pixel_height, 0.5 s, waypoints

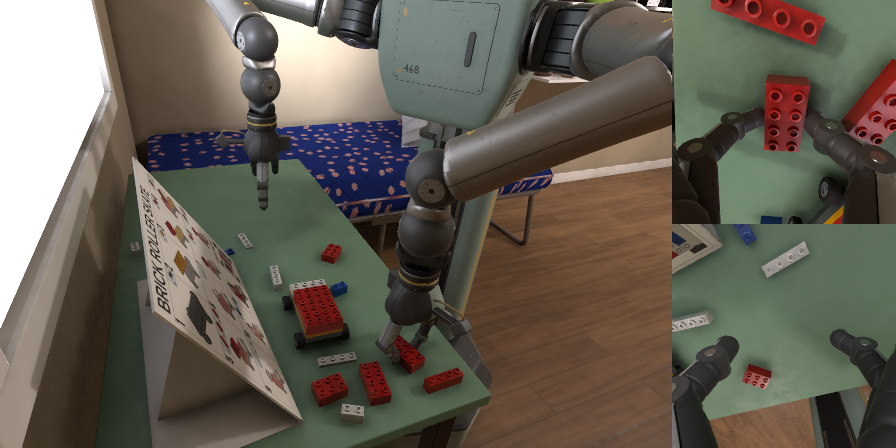R -141 395 802, -1 100 0, -12 0 99, 75, tips 0 -47 145, 23 98 134, 0 46 146, -23 102 129. L 141 507 467, 2 100 2, -81 2 -58, 27, tips 0 24 144, 23 -101 130, 0 -21 146, -23 -99 132. Base. Camera 530, 3 50 86, 100 -5 0

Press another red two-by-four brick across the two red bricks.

R263192135500500500501t500499500i500504496m500501500r500500500 L406338044500494500482t500468484i500512510m500545473r500509506 B500500500
